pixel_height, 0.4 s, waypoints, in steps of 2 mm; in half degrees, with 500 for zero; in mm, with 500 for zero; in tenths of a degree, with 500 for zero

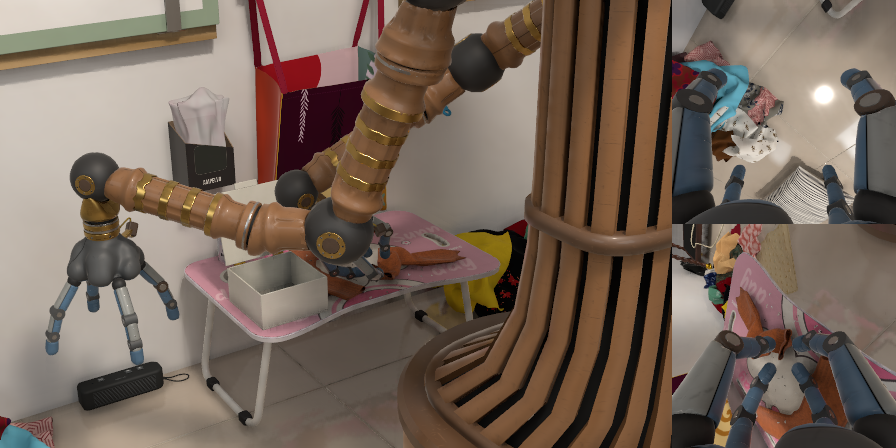R 54 885 1877, 50 73 46, -80 59 -7, 40, tips 0 -30 179, 30 0 179, 0 30 179, -30 0 178. L -406 849 1546, 0 100 0, 85 0 52, 195, tips 0 110 179, 110 0 179, 0 -110 179, -110 0 179. Base. Camera 1197, -1 39 92, 100 2 0

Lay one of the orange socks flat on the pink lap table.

R369241178474501530501t500500500i501500500m500501500r500500500 L113327174500500500500 B500500500
